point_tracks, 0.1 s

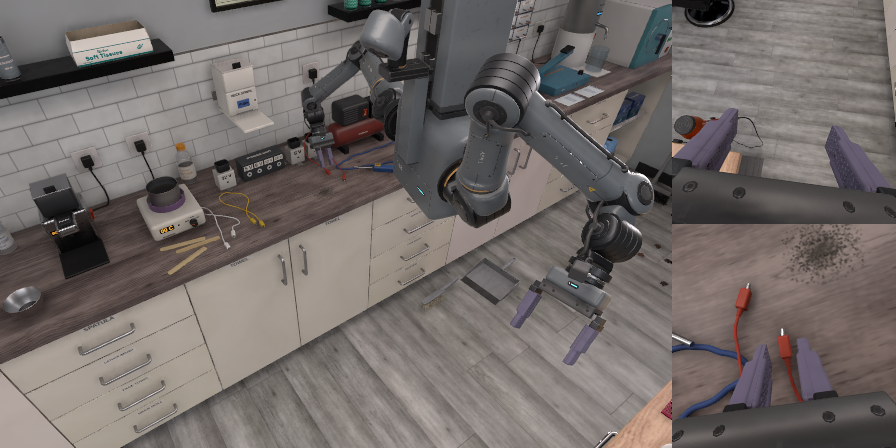R -40 -256 1839, 23 95 21, -91 29 -31, 29. L 366 203 767, -48 86 14, -55 -43 72, 94. Base. Camera 1047, -2 -76 -65
0: (319.0, 134.5, 1.813)
1: (330.9, 161.3, 1.846)
2: (320.3, 164.1, 1.831)
10: (580.7, 280.5, 0.750)
11: (515.0, 318.9, 0.808)
12: (572.8, 358.8, 0.726)
base: (0.000, 0.000, 0.000)

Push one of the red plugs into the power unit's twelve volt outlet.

0: (319.3, 137.8, 1.820)
1: (331.3, 164.4, 1.854)
2: (320.7, 167.2, 1.838)
10: (580.8, 280.5, 0.750)
11: (515.0, 318.9, 0.808)
12: (572.8, 358.9, 0.726)
